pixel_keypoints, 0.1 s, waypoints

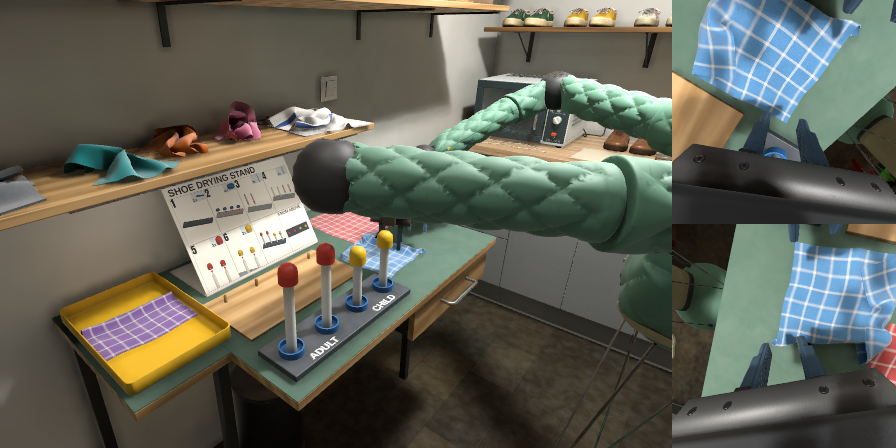R 249 10 1321, -7 99 10, -97 -9 22, 37. L 154 58 1215, 1 90 43, 95 13 -29, 37. Base. Camera 645, 0 -91 -42

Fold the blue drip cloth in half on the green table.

R580457506586516506567513505 L553483509561542508541538507 B500499500
